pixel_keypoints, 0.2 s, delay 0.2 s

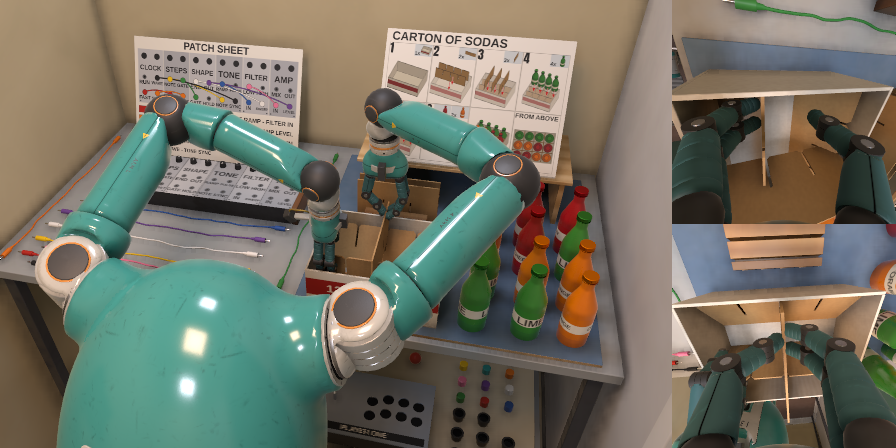R 105 -30 1290, 7 80 60, 97 8 -23, 0, tips 0 -8 145, 12 7 146, -12 7 146. L -9 55 1283, 8 56 83, 21 -82 53, 50, tips 0 34 146, 12 -33 147, -12 -33 147. Base. Camera 955, -2 -78 -63

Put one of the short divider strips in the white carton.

R548427519544497518554498518t500519489i500485493m500485492 L489489500498515501491561499t500501500i500499500m500499500 B500500500
